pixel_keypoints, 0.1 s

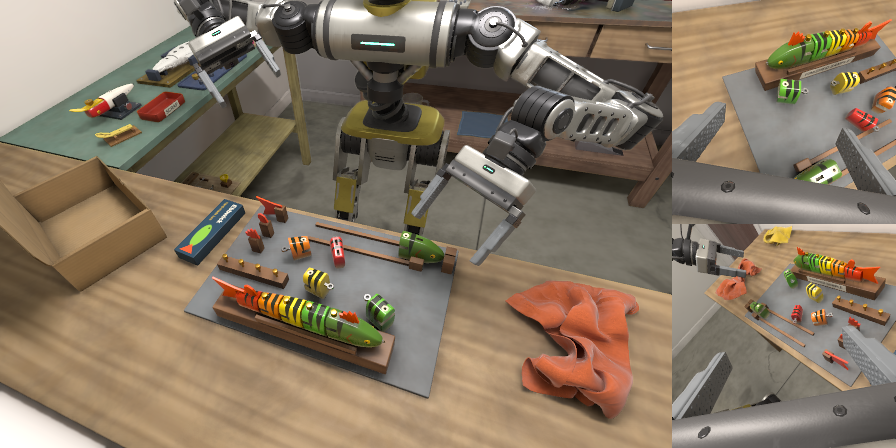R -168 -267 699, 55 83 -12, -84 53 -12, 110. L 170 13 555, -55 80 24, -56 -57 60, 110. Base. Camera 595, -7 -69 -72

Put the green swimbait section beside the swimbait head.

R380220500 L660413502579478500644552501
